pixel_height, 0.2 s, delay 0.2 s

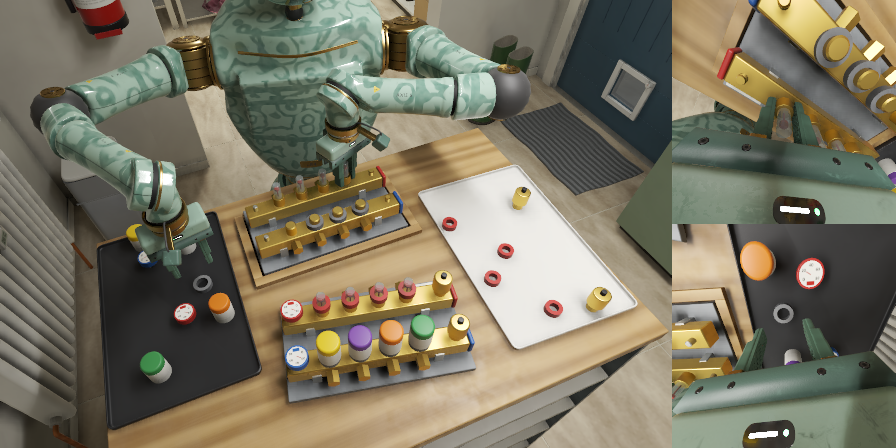R -297 683 471, 0 100 1, -86 0 -51, 52. L -10 691 693, 0 100 0, -71 0 -70, 24. Base. Camera 767, -3 78 63, 100 4 0

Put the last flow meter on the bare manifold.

R191262084 L344176076500612500477 B500500500
